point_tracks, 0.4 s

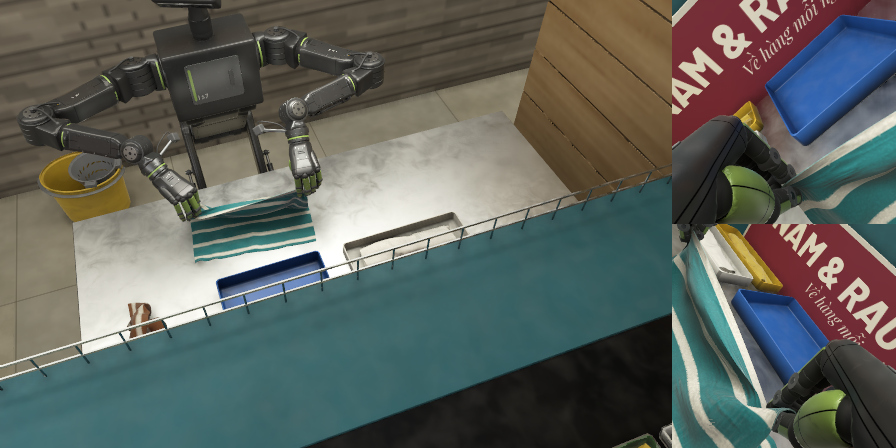R -384 -34 1567, 23 72 65, 78 27 -57, 0, tips 15 41 125, 21 50 126, 5 49 125, -12 47 122, -28 49 110. L -95 -90 1603, 7 75 65, -22 -63 75, 0, tips 16 -41 125, 22 -51 126, 3 -48 124, -12 -47 122, -28 -49 109. Base. Camera 2164, -2 -64 -77
0: (176.8, 176.4, 1.489)
1: (192.2, 209.5, 1.573)
2: (196.9, 211.4, 1.561)
3: (0.015, 0.041, 0.125)
4: (0.021, 0.050, 0.126)
5: (0.005, 0.049, 0.125)
6: (-0.012, 0.047, 0.122)
7: (-0.028, 0.049, 0.110)
10: (296.2, 155.3, 1.525)
11: (300.3, 188.8, 1.611)
12: (301.6, 193.0, 1.596)
13: (0.016, -0.041, 0.125)
14: (0.022, -0.051, 0.126)
15: (0.003, -0.048, 0.124)
16: (-0.012, -0.047, 0.122)
17: (-0.028, -0.049, 0.109)
base: (0.000, 0.000, 0.000)

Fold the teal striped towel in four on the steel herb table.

0: (182.0, 198.7, 1.500)
1: (195.7, 230.0, 1.586)
2: (200.3, 232.3, 1.575)
3: (0.019, 0.074, 0.109)
4: (0.019, 0.030, 0.117)
5: (0.005, 0.040, 0.121)
10: (300.4, 179.5, 1.530)
11: (303.4, 209.0, 1.623)
12: (304.7, 213.8, 1.609)
13: (0.019, -0.073, 0.109)
14: (0.018, -0.030, 0.116)
15: (0.005, -0.041, 0.121)
